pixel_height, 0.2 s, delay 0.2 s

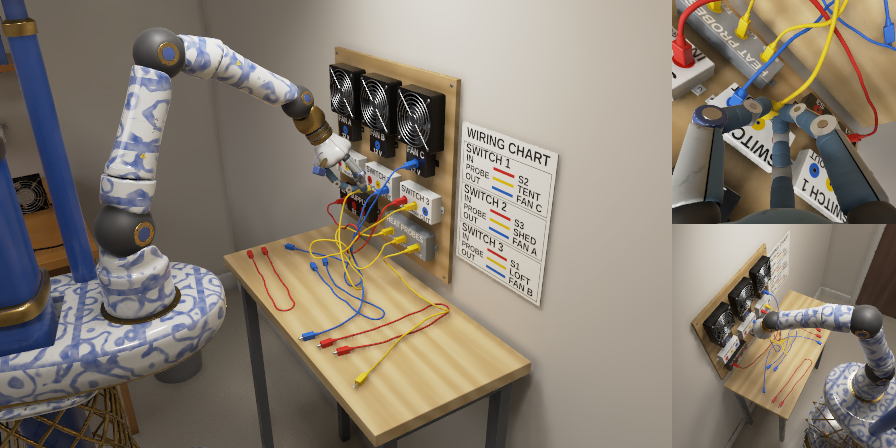R 26 559 1340, 51 86 5, -55 28 79, 5, tips 0 -23 146, 3 1 147, -7 0 149. Base. Camera 771, -2 44 90, 100 4 0

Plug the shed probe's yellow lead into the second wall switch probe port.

R360184213500498500524t500524488i468483471m537483468 B500500500
